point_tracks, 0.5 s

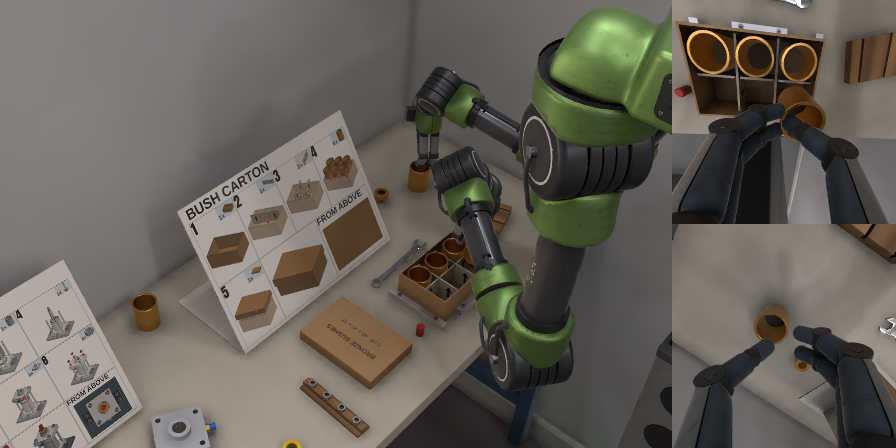R 190 -150 1857, -2 70 72, 10 71 -69, 19, tips 0 -19 145, 12 18 147, -12 18 146. L 264 31 1632, 4 69 72, 68 -55 49, 0, tips 0 6 145, 12 -7 146, -12 -6 146. Base. Camera 1249, 2 -74 -68
0: (427.5, 110.5, 1.771)
1: (420.5, 148.2, 1.870)
2: (423.6, 160.1, 1.843)
3: (0.000, -0.019, 0.145)
4: (0.012, 0.018, 0.147)
5: (-0.012, 0.018, 0.146)
10: (478.2, 194.0, 1.545)
11: (476.0, 236.1, 1.637)
12: (469.7, 241.9, 1.627)
13: (0.000, 0.006, 0.145)
14: (0.012, -0.007, 0.146)
15: (-0.012, -0.006, 0.146)
base: (0.000, 0.000, 0.000)

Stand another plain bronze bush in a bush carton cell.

0: (427.5, 110.6, 1.771)
1: (420.5, 148.2, 1.870)
2: (423.7, 160.1, 1.843)
10: (476.7, 211.1, 1.572)
11: (474.8, 251.3, 1.663)
12: (468.7, 257.2, 1.653)
13: (0.000, -0.015, 0.133)
14: (0.012, 0.010, 0.137)
15: (-0.012, 0.010, 0.137)
